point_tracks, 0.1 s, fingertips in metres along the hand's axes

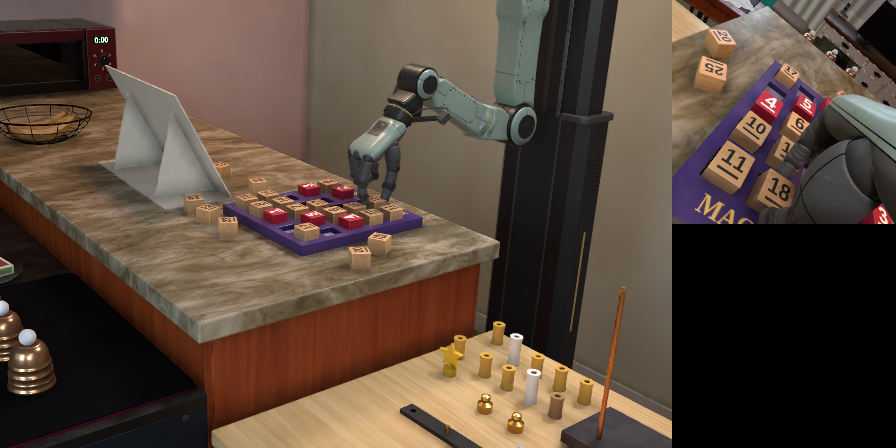R 82 -59 1766, -3 94 33, -79 18 -58, 21, tips 20 28 149, 20 82 151, 8 53 78, -13 51 69. Base. Camera 585, 4 -94 -33
0: (376.4, 139.9, 1.726)
1: (381.1, 193.6, 1.778)
2: (366.3, 196.7, 1.754)
3 thumb: (0.020, 0.028, 0.149)
4 index: (0.020, 0.082, 0.151)
5 middle: (0.008, 0.053, 0.078)
6 ring: (-0.013, 0.051, 0.069)
base: (0.000, 0.000, 0.000)

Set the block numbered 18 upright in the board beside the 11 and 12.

0: (377.5, 138.4, 1.726)
1: (382.9, 191.9, 1.780)
2: (366.5, 195.4, 1.753)
3 thumb: (0.020, 0.023, 0.149)
4 index: (0.019, 0.087, 0.151)
5 middle: (0.008, 0.053, 0.079)
6 ring: (-0.013, 0.051, 0.070)
